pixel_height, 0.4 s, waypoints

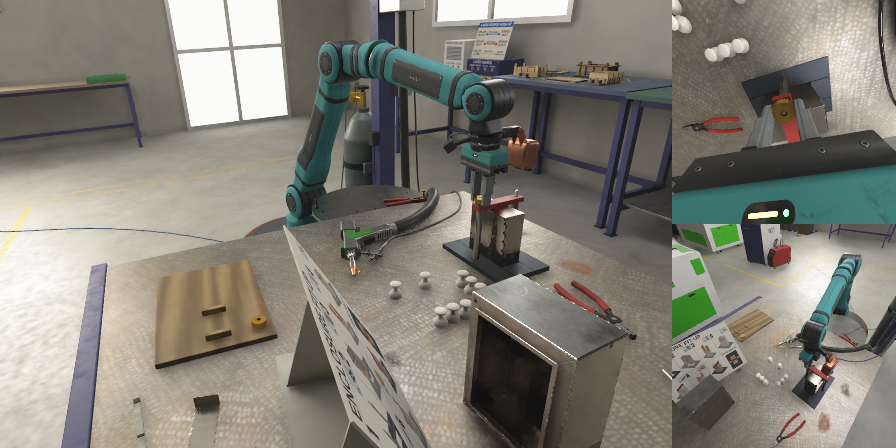R 322 387 992, 0 100 -1, -34 1 94, 29. Camera 562, -2 40 91, 100 5 0

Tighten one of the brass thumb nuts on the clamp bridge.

R480197174501625500471
